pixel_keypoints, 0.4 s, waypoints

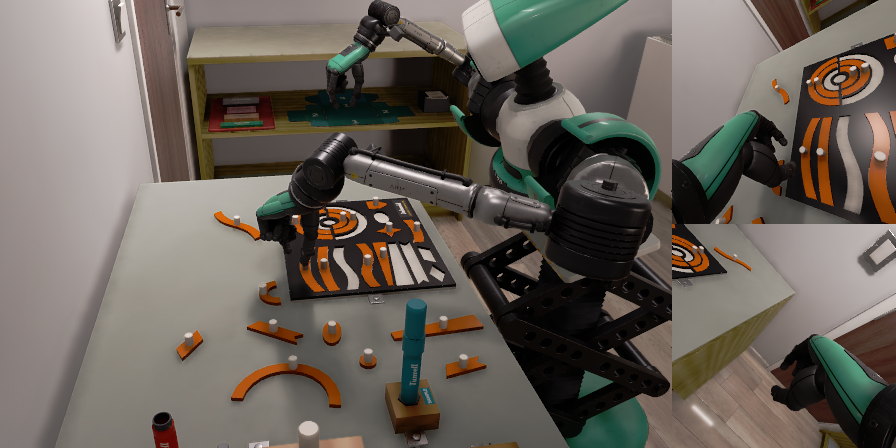R 21 -292 1430, 0 88 48, -92 19 -35, 15, tips 15 25 124, 15 68 125, 6 44 74, -9 40 65, -21 39 59. L -64 44 950, 0 87 49, 66 36 -65, 16, tips 15 -25 124, 15 -69 125, 6 -43 71, -10 -39 64, -21 -38 58. Base. Camera 550, 0 -88 -48

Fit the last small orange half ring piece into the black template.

R508243500515316501499320499t500500500i500500501m500500500r500499500l500500500 L422460456434573455420556461t500499500i499500500m500500502r500499502l500500500 B500500500
